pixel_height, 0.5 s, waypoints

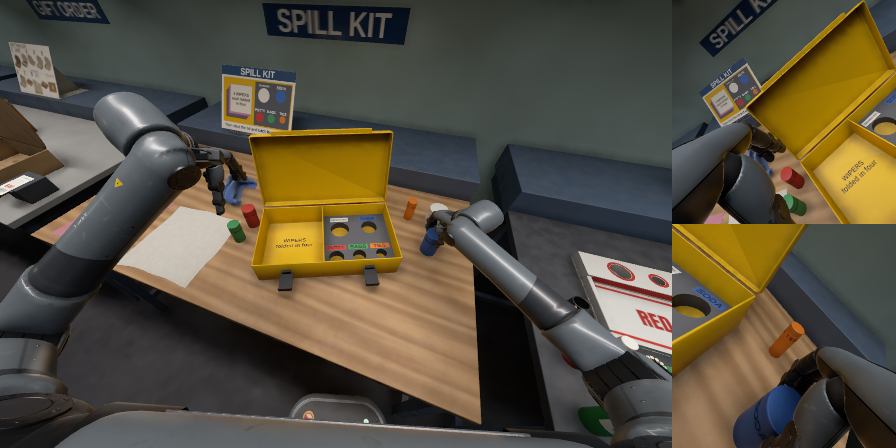R 331 587 476, 1 100 0, -3 0 100, 48, tips 16 12 124, 26 76 125, 6 76 124, -13 40 59. L -245 335 403, 0 100 0, -5 0 -100, 96, tips 17 13 122, 29 -106 123, 6 -107 125, -13 -40 67. Base. Head 3 48. Camera 669, 0 74 67, 100 0 0

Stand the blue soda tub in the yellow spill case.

R438224134500500500485t502527495i499484497m500488497r500501498 L229190335t500500500r500500500 B500500500
